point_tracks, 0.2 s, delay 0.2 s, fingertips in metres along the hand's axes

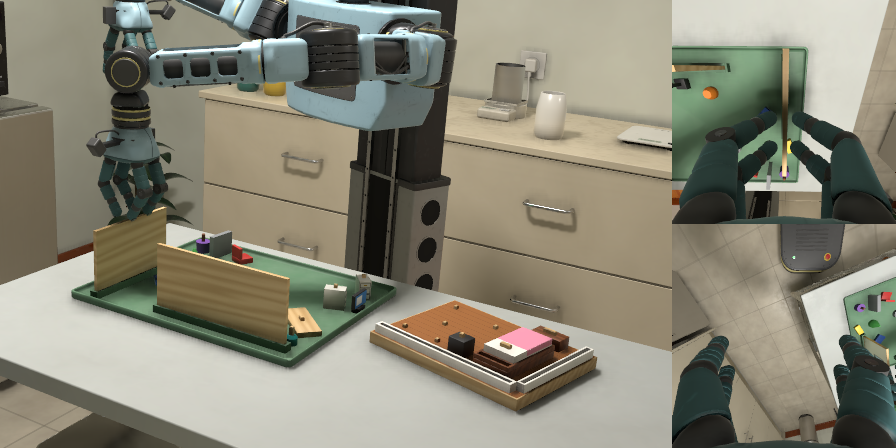R -392 -290 1746, -6 95 31, 63 28 -73, 112, tips 19 -66 131, 19 66 131, -19 66 131, -19 -66 131. L -326 -26 1463, -5 95 30, -87 -19 46, 15, tips 19 16 131, 19 -15 131, -19 -15 131, -19 15 131. Base. Camera 577, 6 -95 -31
0: (129.5, 7.0, 1.709)
1: (114.5, 66.1, 1.794)
2: (146.5, 76.7, 1.698)
3 thumb: (0.019, -0.066, 0.131)
4 index: (0.019, 0.066, 0.131)
5 middle: (-0.019, 0.066, 0.131)
6 ring: (-0.019, -0.066, 0.131)
10: (130.5, 132.9, 1.427)
11: (123.2, 204.4, 1.471)
12: (139.8, 208.5, 1.455)
13 thumb: (0.019, 0.016, 0.131)
14 index: (0.019, -0.015, 0.131)
15 middle: (-0.019, -0.015, 0.131)
16 ring: (-0.019, 0.015, 0.131)
base: (0.000, 0.000, 0.000)

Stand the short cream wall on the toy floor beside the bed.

0: (129.6, 7.0, 1.709)
1: (114.6, 66.0, 1.794)
2: (146.5, 76.7, 1.698)
10: (131.2, 146.1, 1.433)
11: (122.7, 216.8, 1.477)
12: (139.3, 221.2, 1.461)
13 thumb: (0.019, 0.015, 0.131)
